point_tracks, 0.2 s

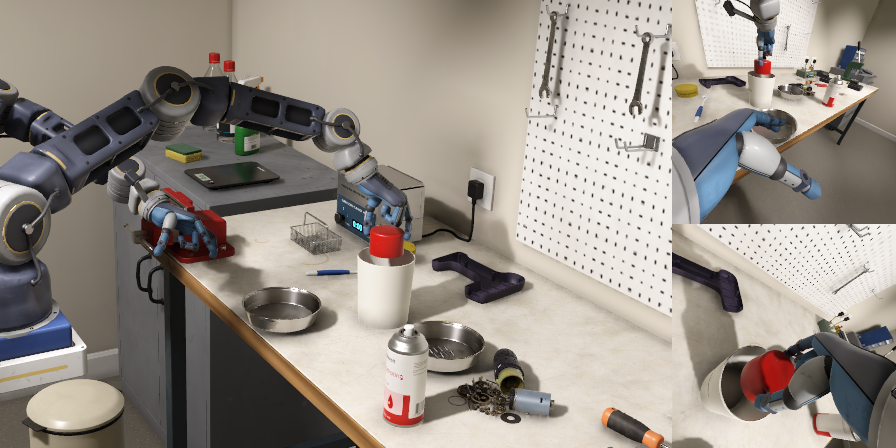R 98 15 1891, -4 94 34, 97 12 -22, 41, tips 12 2 104, 12 74 105, 5 38 52, -8 37 46. L -280 50 1879, 14 79 -60, -98 3 -19, 81, tips 13 11 103, 20 -89 104, 5 -90 105, -8 -34 55. Camera 836, 4 -94 -34
0: (390.8, 169.4, 1.851)
1: (371.1, 228.9, 1.898)
2: (403.2, 232.8, 1.885)
3: (0.012, 0.002, 0.104)
4: (0.012, 0.074, 0.105)
5: (0.005, 0.038, 0.052)
6: (-0.008, 0.037, 0.046)
10: (181.6, 199.9, 1.951)
11: (157.0, 250.8, 1.870)
12: (211.6, 249.1, 1.889)
13: (0.013, 0.011, 0.103)
14: (0.020, -0.089, 0.104)
15: (0.005, -0.090, 0.105)
16: (-0.008, -0.034, 0.055)

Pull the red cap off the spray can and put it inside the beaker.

0: (390.0, 182.3, 1.860)
1: (374.3, 241.6, 1.905)
2: (398.4, 244.6, 1.895)
3: (0.012, 0.016, 0.105)
4: (0.014, 0.060, 0.105)
6: (-0.008, 0.036, 0.047)
14: (0.020, -0.090, 0.104)
